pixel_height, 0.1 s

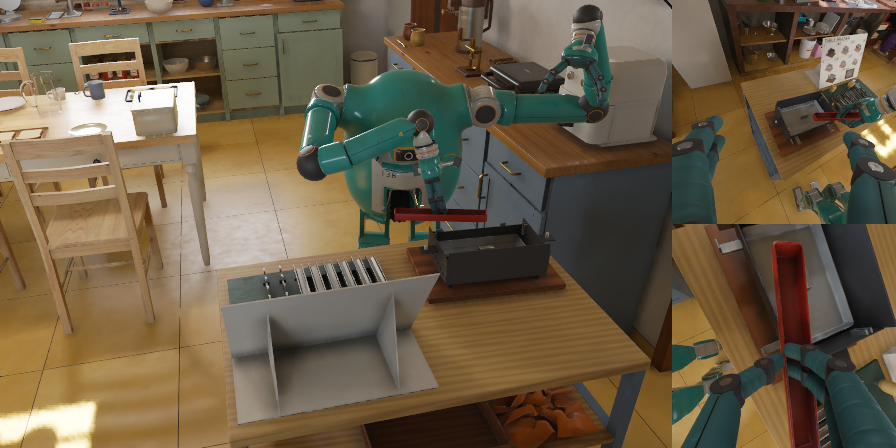R 257 783 1400, 23 94 -24, -19 -20 -96, 0, tips 0 -7 145, 12 7 146, -12 7 146. L 598 510 1509, -30 65 -70, -95 -12 30, 126, tips 0 75 145, 12 -74 147, -12 -74 147. Base. Camera 940, -1 51 86, 100 3 0

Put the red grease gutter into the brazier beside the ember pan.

R455204155500485499500t500526484i500477487m500478488 L571092430500500500500 B500500500
